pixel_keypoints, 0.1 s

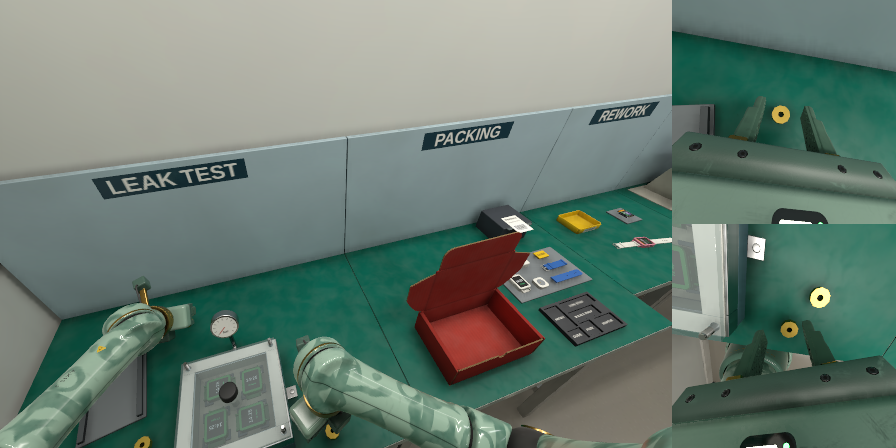R -20 359 530, -3 74 67, 74 -43 51, 46. L -388 223 709, -15 16 98, 97 -15 17, 46. Base. Camera 678, 0 -78 -63

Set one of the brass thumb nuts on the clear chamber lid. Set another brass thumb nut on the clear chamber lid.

R492755515479812507505771507 B500500500
